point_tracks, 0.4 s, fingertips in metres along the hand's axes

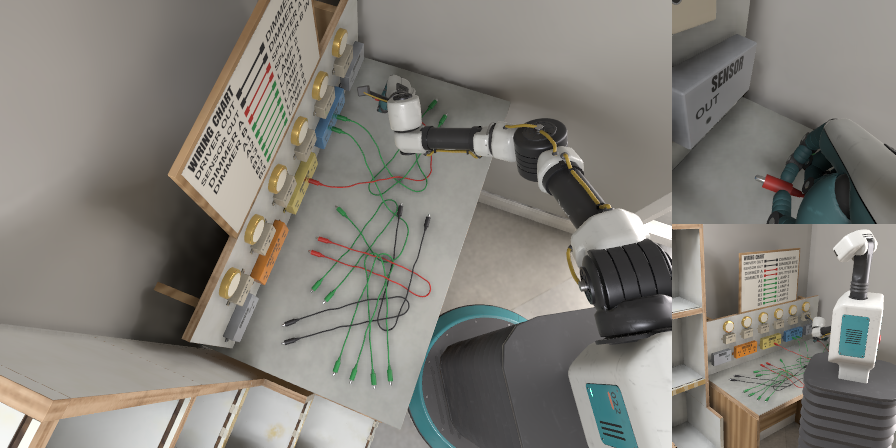R 125 -332 1309, -26 13 96, 32 -92 21, 1, tips 18 35 106, 18 57 108, 6 45 63, -10 43 56, -22 42 51. Base. Camera 1985, -6 -28 -96
0: (398.3, 81.7, 1.194)
1: (380.1, 103.3, 1.307)
2: (382.4, 96.5, 1.312)
3 thumb: (0.018, 0.035, 0.106)
4 index: (0.018, 0.057, 0.108)
5 middle: (0.006, 0.045, 0.063)
6 ring: (-0.010, 0.043, 0.056)
7 little: (-0.022, 0.042, 0.051)
base: (0.000, 0.000, 0.000)

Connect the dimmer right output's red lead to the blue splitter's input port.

0: (385.8, 104.8, 1.126)
1: (367.9, 119.9, 1.241)
2: (370.7, 112.8, 1.243)
3 thumb: (0.019, 0.044, 0.101)
4 index: (0.020, 0.048, 0.103)
6 ring: (-0.010, 0.042, 0.056)
7 little: (-0.022, 0.041, 0.051)
